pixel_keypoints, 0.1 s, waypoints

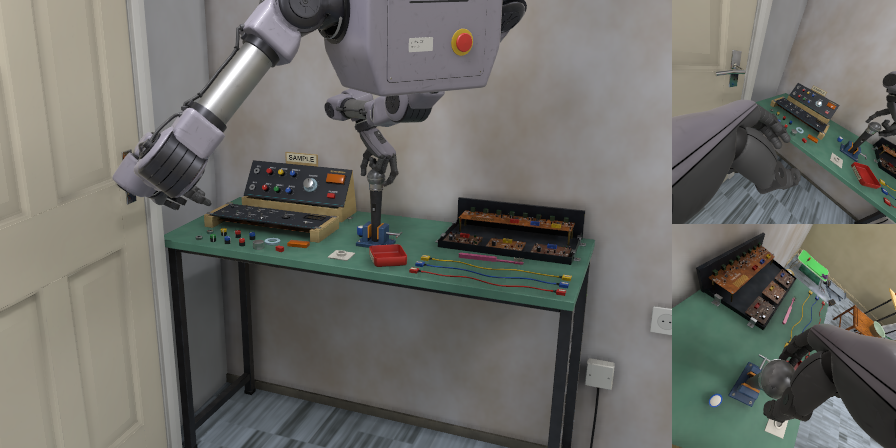R 114 -135 2123, -22 88 42, 86 38 -35, 59, tips 15 9 125, 24 83 125, 5 83 125, -11 40 66, -27 38 60. L -312 -59 1740, 74 42 53, 45 27 -85, 39, tips 15 -20 124, 23 -74 125, 5 -74 125, -11 -40 66, -27 -38 60. Base. Camera 744, -1 -95 -31

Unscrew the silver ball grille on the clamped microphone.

R549371501529423500549436501t500505500i500493500m500493500r500500500l500500500 L322426500370465502363457498t500501500i500500500m500500500r500500499l500500500 B500501499
